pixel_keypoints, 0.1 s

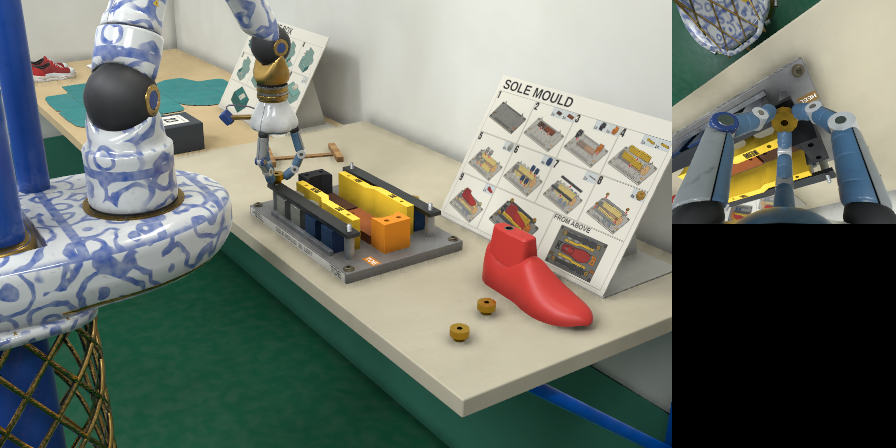R -117 -99 1673, 1 92 40, 48 -36 80, 22, tips 0 -18 147, 17 9 146, -17 11 145. Base. Camera 1487, -1 -92 -40

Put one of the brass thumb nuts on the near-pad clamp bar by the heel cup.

R438336501435426507447421495t499513495i482494492m516488490 B500500500
